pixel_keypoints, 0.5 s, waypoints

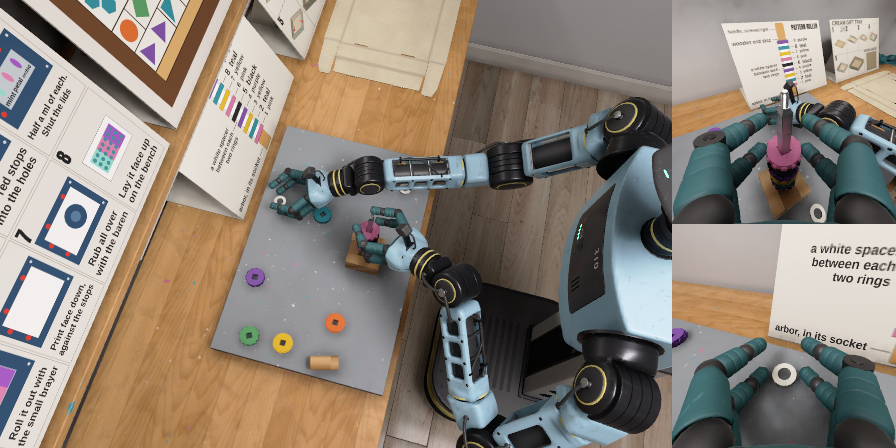R -132 -60 1335, -93 21 31, -8 -92 37, 35, tips 19 -26 131, 19 25 131, -19 25 131, -19 -25 131. L 66 4 1142, -66 -47 59, 71 -65 27, 34, tips 19 25 131, 19 -25 131, -19 -27 131, -19 27 131. Base. Camera 1264, 1 -38 -93

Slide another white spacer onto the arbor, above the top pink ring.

R490442501443472504442449499t500508499i500490499m500491499r500509499 L578549498545485501520522496t500510500i500490500m500500498r500500498 B500500500
